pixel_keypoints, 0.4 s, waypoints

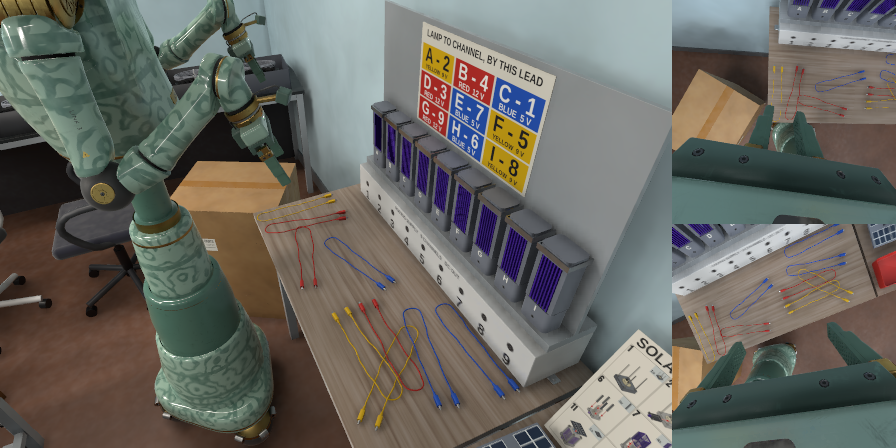R -116 -125 900, 42 65 63, 21 61 -76, 110. L -231 -455 1319, 42 66 62, 20 60 -77, 28. Base. Camera 981, -6 -78 -63

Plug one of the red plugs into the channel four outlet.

R413341500 L403224500 B517464526
